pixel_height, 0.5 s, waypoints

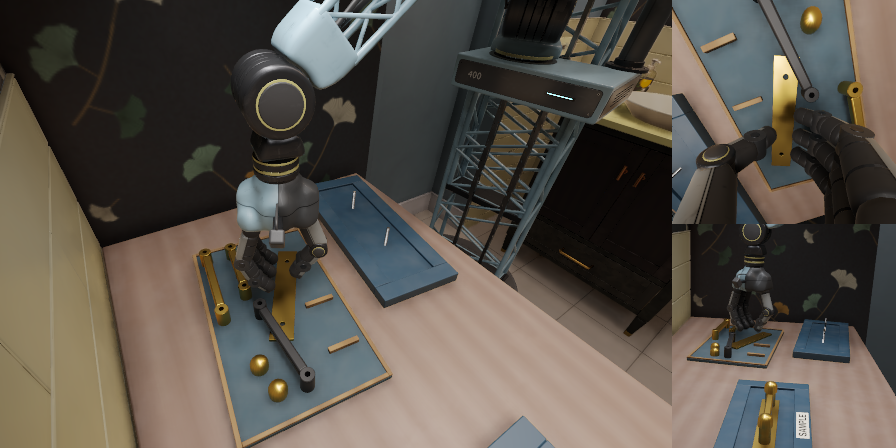R -67 399 393, 0 100 0, -100 0 -7, 20, tips 0 -22 176, 30 21 178, 0 21 178, -30 21 178. Base. Camera 461, 3 61 79, 100 -5 0

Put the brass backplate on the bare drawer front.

R283277033500500500505t500497500i500502500m500501500r500503500 B500500500
